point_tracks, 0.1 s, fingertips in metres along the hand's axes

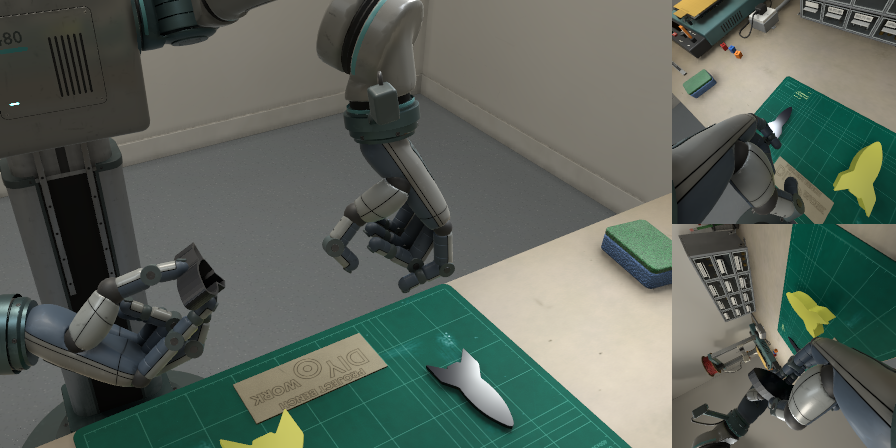R -121 57 575, 78 -62 2, 60 77 24, 21, tips 15 27 122, 23 63 123, 6 63 122, -8 28 64, -17 31 56. L 35 53 634, -45 87 20, -86 -37 -34, 24, tips 16 -17 108, 16 -76 107, 6 -36 86, -9 -31 77, -18 -32 69. Camera 1405, 1 -82 -57
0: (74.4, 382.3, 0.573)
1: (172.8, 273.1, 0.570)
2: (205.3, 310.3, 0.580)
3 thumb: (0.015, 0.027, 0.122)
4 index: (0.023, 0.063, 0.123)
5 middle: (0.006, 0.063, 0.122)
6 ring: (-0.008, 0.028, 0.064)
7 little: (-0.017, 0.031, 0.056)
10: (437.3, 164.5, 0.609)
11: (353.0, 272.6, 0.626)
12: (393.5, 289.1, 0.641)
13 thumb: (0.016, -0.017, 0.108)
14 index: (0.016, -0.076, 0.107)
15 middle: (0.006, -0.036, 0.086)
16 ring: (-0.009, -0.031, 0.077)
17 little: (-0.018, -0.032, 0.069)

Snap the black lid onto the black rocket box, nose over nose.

0: (75.2, 382.0, 0.573)
1: (179.9, 279.6, 0.573)
2: (200.4, 303.2, 0.579)
3 thumb: (0.018, 0.054, 0.112)
4 index: (0.021, 0.048, 0.119)
5 middle: (0.005, 0.054, 0.119)
6 ring: (-0.008, 0.028, 0.063)
7 little: (-0.016, 0.031, 0.057)
10: (451.3, 176.0, 0.608)
11: (384.5, 291.7, 0.635)
12: (417.0, 299.3, 0.646)
13 thumb: (0.017, -0.024, 0.106)
14 index: (0.018, -0.066, 0.103)
15 middle: (0.006, -0.034, 0.082)
16 ring: (-0.008, -0.030, 0.073)
17 little: (-0.017, -0.031, 0.065)
